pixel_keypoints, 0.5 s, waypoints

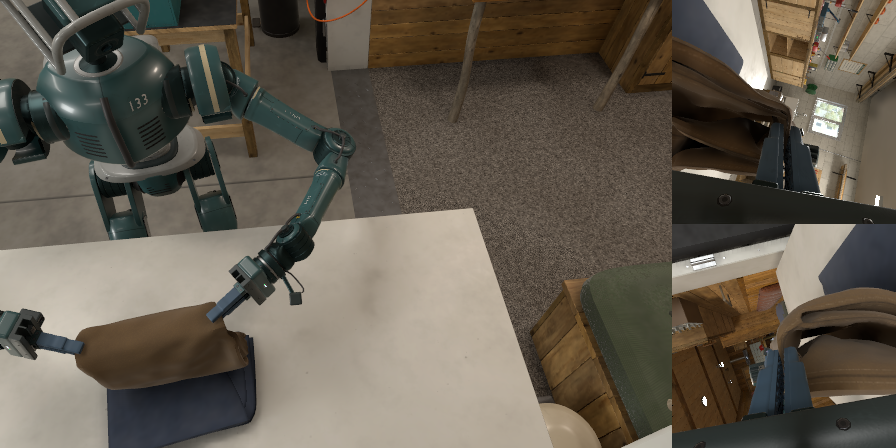R -472 225 908, 96 26 13, -25 52 82, 4. L -230 175 955, -71 66 -23, -14 -46 -88, 4. Base. Camera 1086, 0 -58 -82

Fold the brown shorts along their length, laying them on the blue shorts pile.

R172628510237650510239655505 L424550497374609501378614496 B500500500
